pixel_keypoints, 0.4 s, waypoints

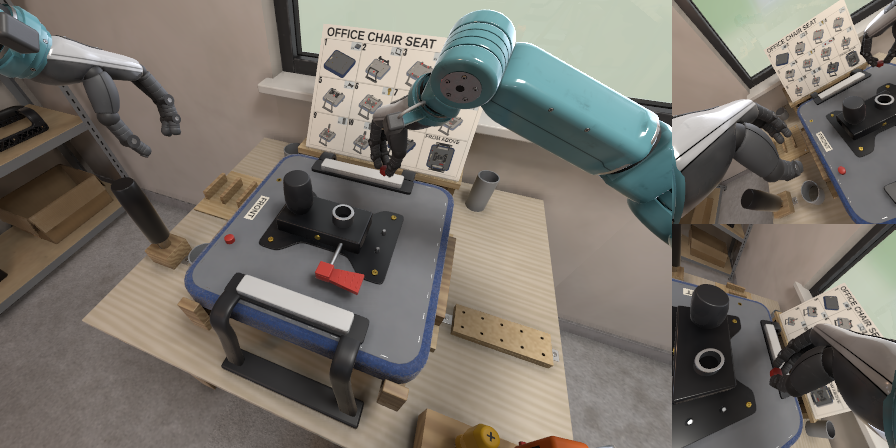R 87 -102 506, 0 68 74, -37 -69 63, 10, tips 15 34 124, 24 60 125, 7 59 125. L -255 -124 413, 21 70 69, -26 72 -65, 41, tips 15 -19 124, 23 -74 125, 6 -75 126. Base. Camera 645, 0 -67 -75

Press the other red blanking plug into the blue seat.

R478226540484342541480336527t501505499i500498499m500498499 L254226500306386500334352500t500500500i500500500m500500500 B500500500
